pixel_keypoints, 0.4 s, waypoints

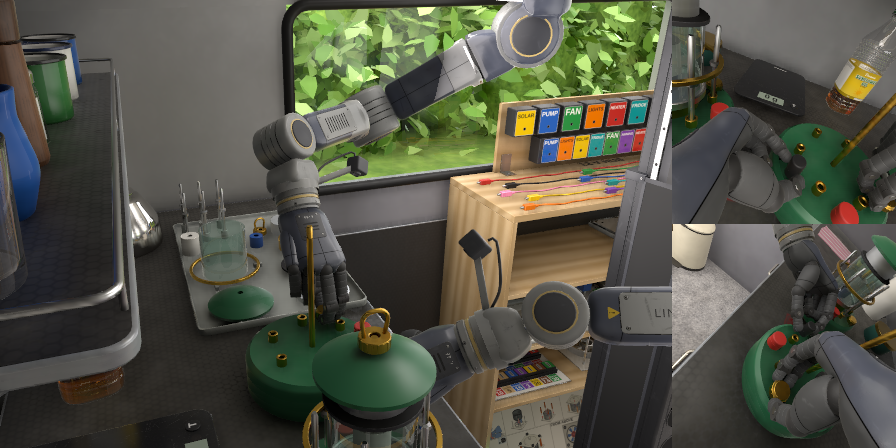R -16 116 821, 0 92 40, 37 37 -85, 18, tips 15 32 123, 24 64 125, 6 65 125, -10 41 63, -21 39 57. L 24 171 711, -59 27 76, 71 -27 65, 9, tips 20 -29 124, 18 -61 124, 6 -44 73, -10 -40 64, -21 -39 58. Base. Camera 503, 0 -92 -40

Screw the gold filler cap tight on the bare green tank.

R486507500488618493487631508t501515496i499491498m499493498r500500495l501501497 L586706508528714509508732505t496502500i498494502m500500500r500500500l501500499
